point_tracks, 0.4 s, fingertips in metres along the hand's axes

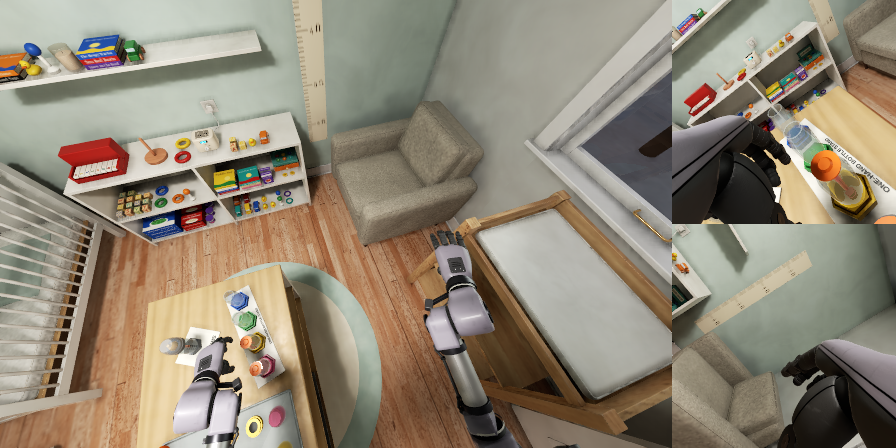R 315 92 677, 30 -3 96, -19 -98 3, 96, tips 15 -12 123, 26 105 124, 5 106 125, -16 106 122, -40 102 103. L -346 425 727, 0 49 87, 39 81 -45, 55, tips 15 -8 125, 24 -88 127, 5 -66 119, -11 -40 66, -27 -38 59. Base. Camera 1800, 0 -49 -87
0: (446.5, 261.0, 0.563)
1: (443.2, 272.4, 0.675)
2: (435.5, 234.6, 0.679)
3 thumb: (0.015, -0.012, 0.123)
4 index: (0.026, 0.105, 0.124)
5 middle: (0.005, 0.106, 0.125)
6 ring: (-0.016, 0.106, 0.122)
7 little: (-0.040, 0.102, 0.103)
10: (210.3, 355.2, 0.622)
11: (230.4, 366.6, 0.710)
12: (226.3, 342.1, 0.743)
13 thumb: (0.015, -0.008, 0.125)
14 index: (0.024, -0.088, 0.127)
15 middle: (0.005, -0.066, 0.119)
16 ring: (-0.011, -0.040, 0.066)
17 little: (-0.027, -0.038, 0.059)
base: (0.000, 0.000, 0.000)

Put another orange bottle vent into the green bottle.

10: (210.4, 355.2, 0.622)
11: (230.9, 369.5, 0.706)
12: (225.9, 339.4, 0.747)
13 thumb: (0.015, 0.012, 0.123)
14 index: (0.025, -0.105, 0.125)
15 middle: (0.005, -0.044, 0.076)
